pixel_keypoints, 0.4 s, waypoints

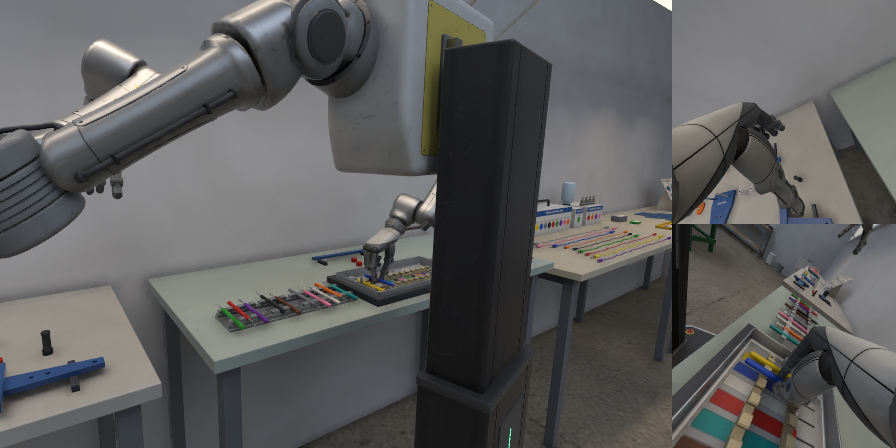R 125 157 1206, -7 99 12, -82 1 -57, 0, tips 17 40 134, 17 62 136, 7 48 72, -11 45 63. L -439 -67 789, -1 98 18, 77 13 -63, 104, tips 9 10 133, 25 -112 135, 6 -113 135, -11 -113 131. Base. Camera 1261, 2 -98 -18

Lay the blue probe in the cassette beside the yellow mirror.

R544521497544580500538581500t500506498i501494498m500500500r500500500 L267351500 B500500500
